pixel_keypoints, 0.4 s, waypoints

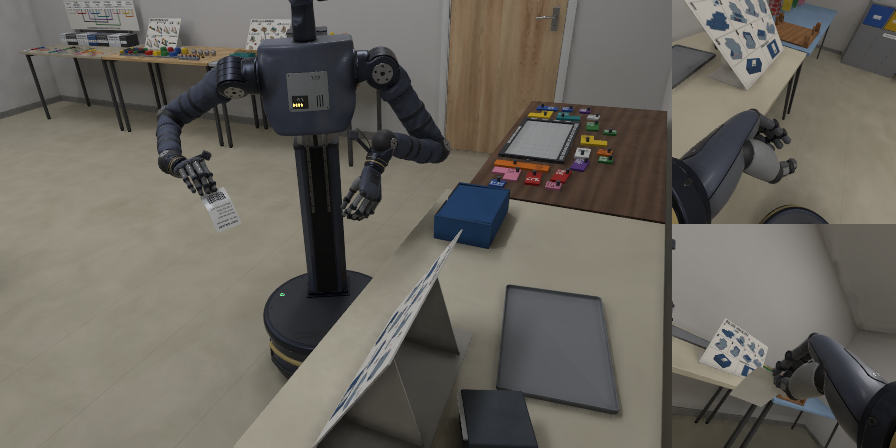R -340 -94 1388, 55 77 -31, 30 -53 -79, 0, tips 17 39 124, 25 48 125, 4 51 125, -12 44 120, -28 49 109. L 28 -41 1448, -60 70 38, -19 -59 79, 24, tips 16 -27 125, 21 -66 126, 4 -66 125, -12 -67 121, -27 -69 109. Base. Camera 1543, -6 -88 -48

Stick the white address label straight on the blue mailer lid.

R354399500374450500375444500t505518493i494487494m501494497r500500500l500500500 L536430500507469502511484498t500500500l500500500 B500500637
